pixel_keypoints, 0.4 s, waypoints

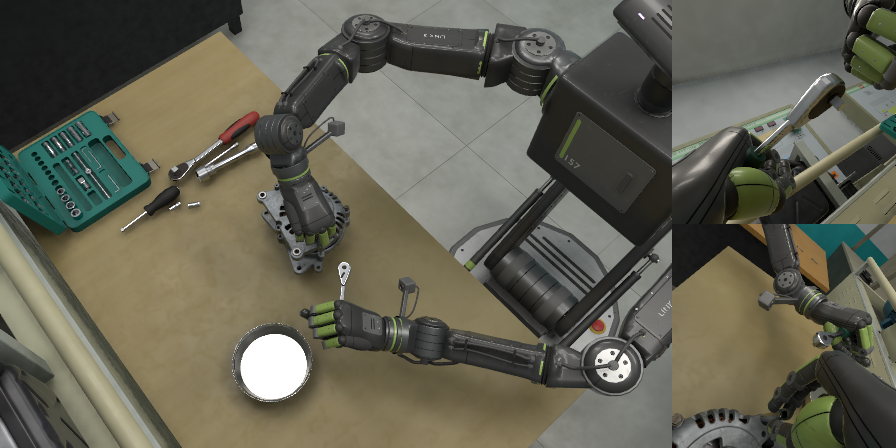R -32 17 1208, 0 48 88, 49 77 -42, 4, tips 16 36 124, 24 55 125, 6 55 124, -10 41 62, -21 40 56. L -57 173 1106, -94 20 29, 35 51 79, 0, tips 26 -67 106, 21 -44 62, 5 -40 64, -10 -36 59, -18 -33 50. Camera 1968, -1 -47 -88

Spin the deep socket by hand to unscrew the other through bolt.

R481465500478511497487515503t500508498i499496499m500498499r500500498l500500499 L532632499468652500464645500t501483485i499505499m500500499r499498498l502497499
